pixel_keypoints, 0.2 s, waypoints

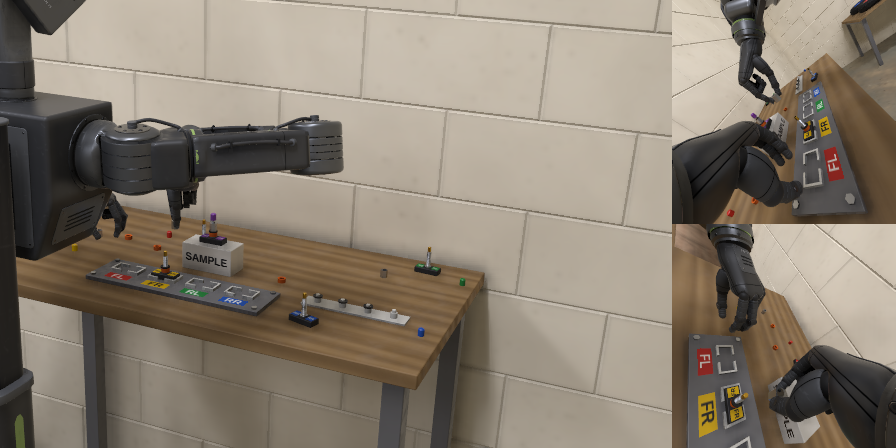R -329 -6 1776, -5 95 31, -30 -31 90, 2, tips 13 29 105, 13 51 105, 5 38 53, -9 35 47, -18 35 43. L -482 18 1820, 15 94 32, -99 16 -1, 27, tips 13 -19 104, 20 -59 106, 5 -59 105, -8 -34 56, -18 -33 50. Base. Camera 1567, 5 -95 -31

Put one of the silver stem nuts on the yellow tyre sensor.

R329434505330518507328515503t501513496i502488496r500500500l500500500 L258431500260514500284509500t500500500i500500500m500500500r500500500l500500500 B500500500
